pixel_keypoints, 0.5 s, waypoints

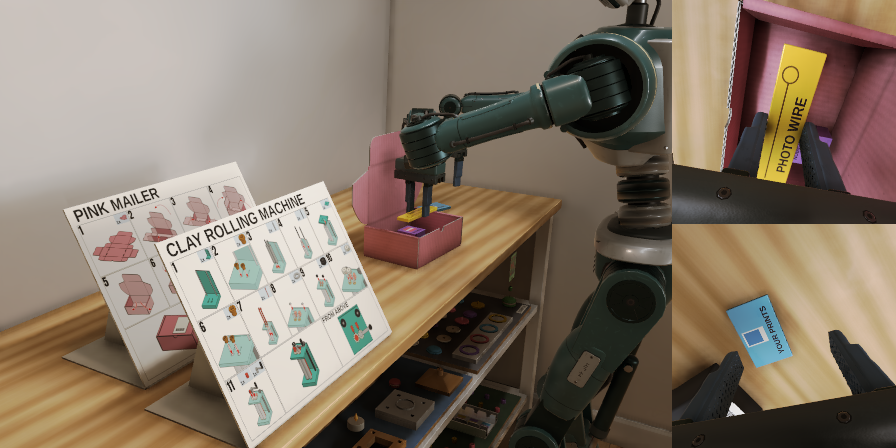R 316 -129 2031, -2 96 29, 55 25 -79, 80. L 194 -33 1672, -1 96 29, -81 -18 56, 31. Base. Camera 570, 2 -95 -30

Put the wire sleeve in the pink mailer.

R604374516589429514614440518 L583403500572475499589480501 B500500500
